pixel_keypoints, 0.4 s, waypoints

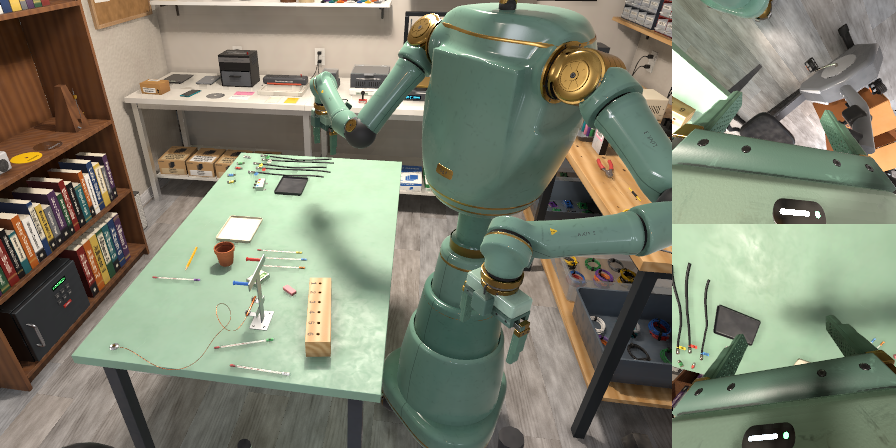R -39 -277 1621, 1 85 53, 48 46 -75, 110. L 285 207 862, 1 85 53, 48 46 -75, 110. Base. Camera 854, -1 -85 -53

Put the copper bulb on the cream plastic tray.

R487332500 L661589500 B539508626
